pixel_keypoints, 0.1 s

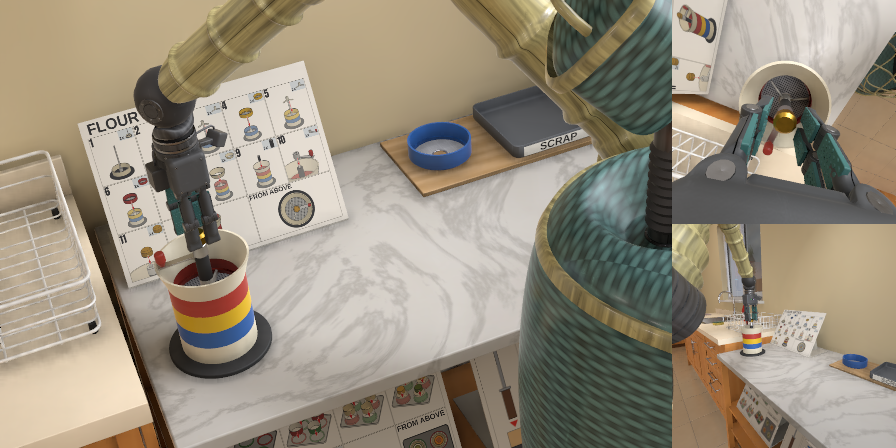R -213 5 1701, 11 80 59, 48 48 -73, 40. Camera 1208, -11 -81 -58

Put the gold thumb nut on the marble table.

R346406500355494497366514504
